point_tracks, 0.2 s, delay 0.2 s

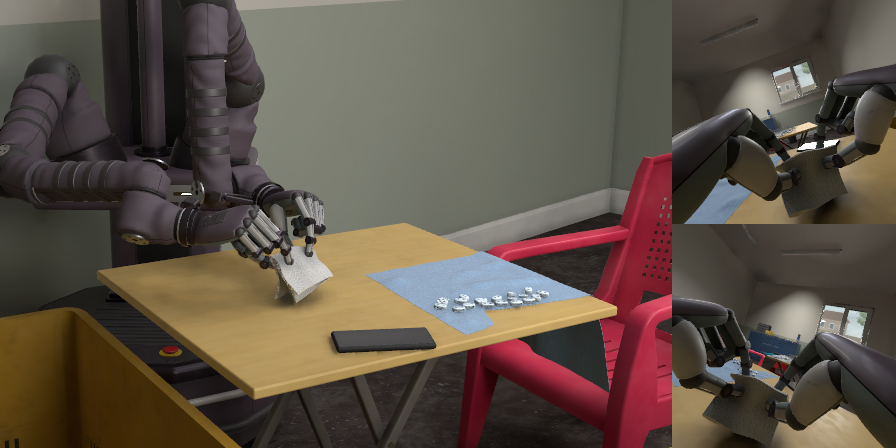R -84 57 1846, 77 61 21, 60 -56 -57, 5, tips 18 20 140, 15 43 141, 7 38 65, -9 37 58, -23 35 52. L -55 48 1899, 27 82 -51, -61 56 57, 1, tips 19 -29 139, 14 -52 141, 7 -38 66, -9 -37 57, -23 -35 52. Camera 613, 1 -97 -26
0: (226.9, 213.5, 1.821)
1: (279.8, 262.0, 1.853)
2: (288.6, 253.7, 1.839)
3: (0.018, 0.020, 0.140)
4: (0.015, 0.043, 0.141)
5: (0.007, 0.038, 0.065)
6: (-0.009, 0.037, 0.058)
7: (-0.023, 0.035, 0.052)
10: (285.0, 194.5, 1.960)
11: (299.1, 254.6, 1.905)
12: (306.3, 248.1, 1.893)
13: (0.019, -0.029, 0.139)
14: (0.014, -0.052, 0.141)
15: (0.007, -0.038, 0.066)
16: (-0.009, -0.037, 0.057)
17: (-0.023, -0.035, 0.052)

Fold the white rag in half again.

0: (195.3, 223.0, 1.863)
1: (247.9, 269.7, 1.895)
2: (254.6, 263.4, 1.884)
3: (0.016, 0.034, 0.137)
4: (0.018, 0.028, 0.133)
10: (254.8, 204.2, 2.003)
11: (267.9, 263.2, 1.948)
12: (274.6, 257.0, 1.937)
13: (0.016, -0.041, 0.136)
14: (0.017, -0.037, 0.135)
15: (0.007, -0.037, 0.066)
17: (-0.023, -0.035, 0.051)
